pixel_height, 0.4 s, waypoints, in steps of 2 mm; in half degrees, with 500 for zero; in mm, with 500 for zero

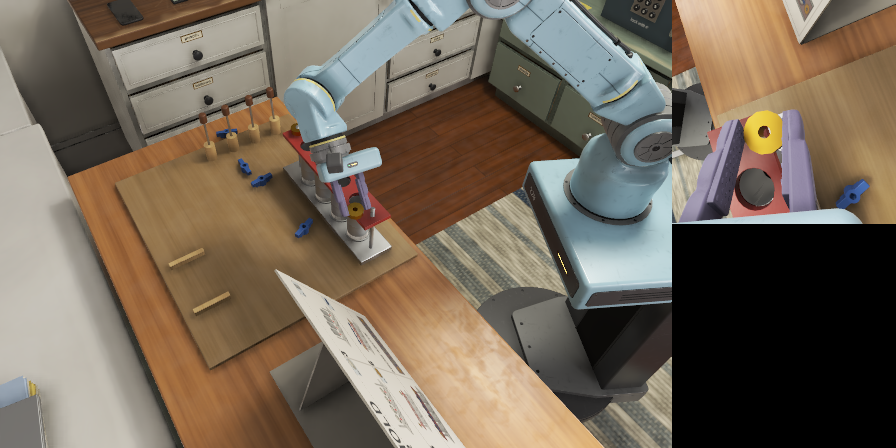R 7 682 611, 27 74 -62, -93 3 -37, 29. Camera 1703, -1 76 65, 100 2 0

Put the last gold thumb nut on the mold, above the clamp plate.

R364201511488480498491
